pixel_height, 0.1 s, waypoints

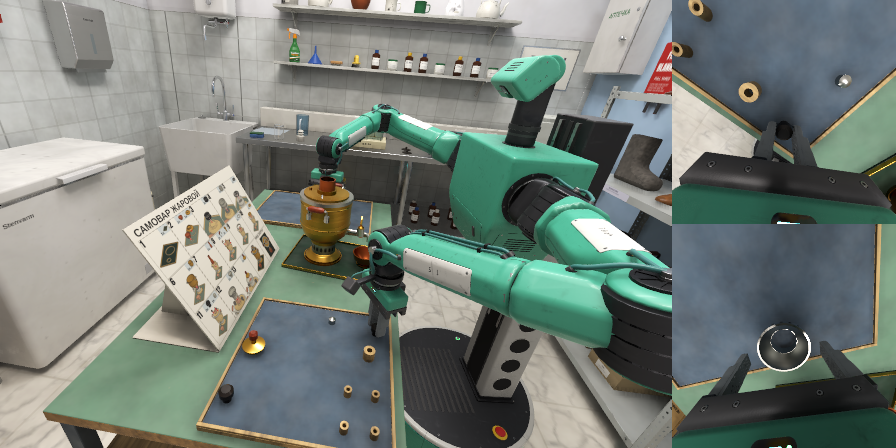R -4 451 1088, 0 100 0, 98 0 -21, 102. L 130 505 525, 0 100 0, -39 0 92, 24. Base. Camera 541, 3 44 90, 100 -8 0

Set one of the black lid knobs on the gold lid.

R325202089500501499500 L376313066500501499495 B500499500
